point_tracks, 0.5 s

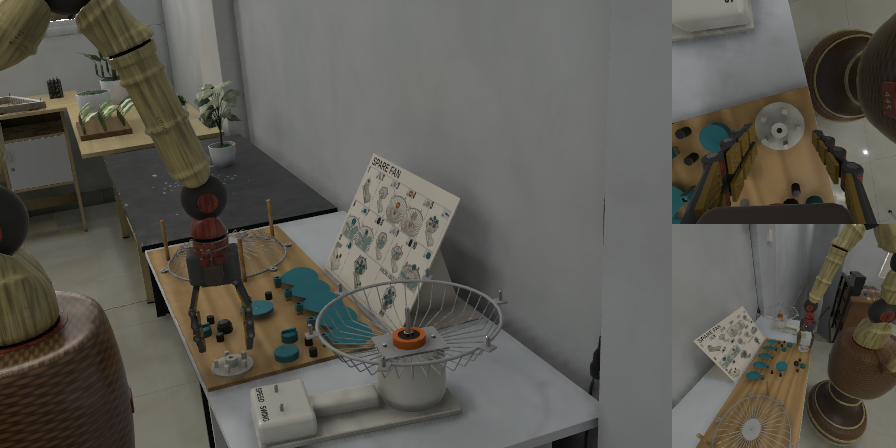R -207 213 1480, 8 94 33, -99 12 -10, 74. Base. Camera 1476, -8 -94 -33
0: (215.3, 278.6, 1.440)
1: (249.0, 334.3, 1.485)
2: (198.6, 341.2, 1.475)
base: (0.000, 0.000, 0.000)

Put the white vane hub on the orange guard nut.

0: (216.2, 279.3, 1.438)
1: (249.9, 334.9, 1.483)
2: (199.5, 341.8, 1.474)
